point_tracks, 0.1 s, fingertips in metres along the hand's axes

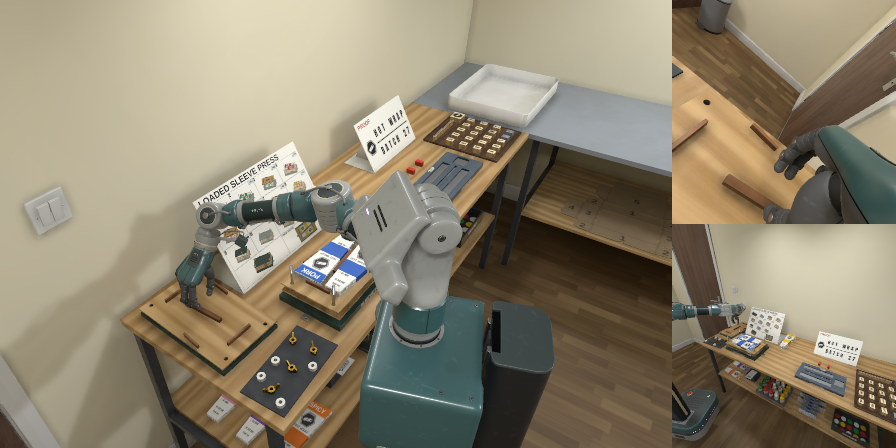R -349 193 1330, 0 79 61, -52 52 -67, 34, tips 15 22 124, 24 71 125, 7 71 125, -10 40 66, -21 39 60. Base. Camera 1062, 0 -79 -61
0: (193.6, 262.8, 1.257)
1: (208.6, 290.5, 1.349)
2: (194.2, 303.3, 1.312)
3 thumb: (0.015, 0.022, 0.124)
4 index: (0.024, 0.071, 0.125)
5 middle: (0.007, 0.071, 0.125)
6 ring: (-0.010, 0.040, 0.066)
7 little: (-0.021, 0.039, 0.060)
base: (0.000, 0.000, 0.000)

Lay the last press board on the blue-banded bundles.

0: (194.6, 266.5, 1.265)
1: (208.9, 294.4, 1.355)
2: (195.7, 306.1, 1.322)
3 thumb: (0.015, 0.025, 0.124)
4 index: (0.024, 0.067, 0.125)
5 middle: (0.007, 0.068, 0.125)
6 ring: (-0.010, 0.040, 0.067)
base: (0.000, 0.000, -0.001)
